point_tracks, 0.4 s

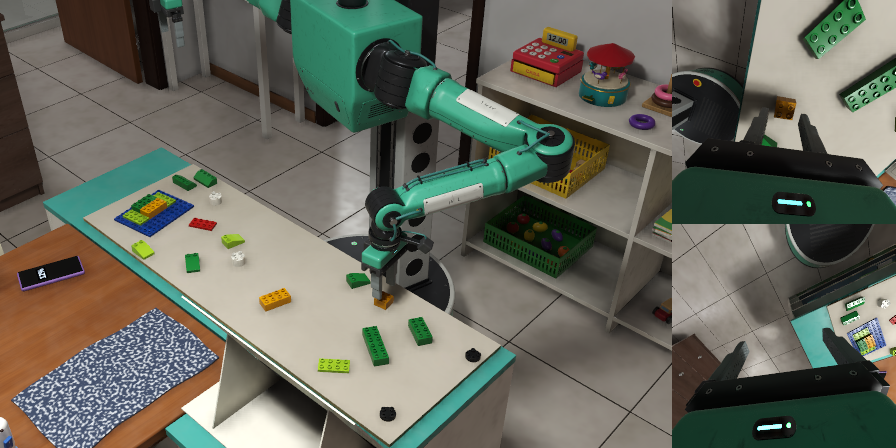R -450 -519 2236, 2 80 60, 51 50 -70, 110. L 105 136 1782, 2 81 59, -58 49 -65, 45. Base. Camera 1224, -1 -81 -59
0: (164.9, -8.8, 2.165)
1: (162.6, 25.8, 2.282)
2: (180.0, 42.0, 2.191)
10: (384.0, 241.9, 1.711)
11: (374.9, 293.5, 1.761)
12: (391.0, 277.5, 1.803)
base: (0.000, 0.000, 0.000)

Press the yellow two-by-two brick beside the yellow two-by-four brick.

0: (164.8, -8.7, 2.165)
1: (162.6, 25.9, 2.282)
2: (180.0, 42.1, 2.191)
10: (384.0, 246.4, 1.717)
11: (374.9, 297.6, 1.767)
12: (391.0, 281.6, 1.809)
